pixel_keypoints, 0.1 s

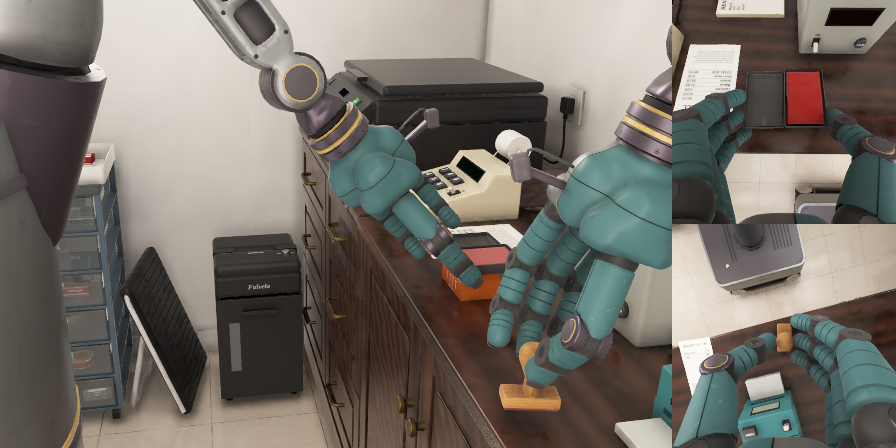R 217 134 760, -37 86 35, 6 -35 93, 27, tips 0 -28 231, 37 23 234, 0 28 235, -37 25 234. L 168 37 1084, 65 66 38, 19 34 -92, 140, tips 0 86 232, 37 -75 235, 0 -82 234, -37 -75 235. Camera 480, 1 -94 -35

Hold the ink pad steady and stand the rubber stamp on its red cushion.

R756487505704642513697621495t500505499i500499500m500493498r500500500 L560456500625562507593509494t500492500i500503500m500511500r500503500
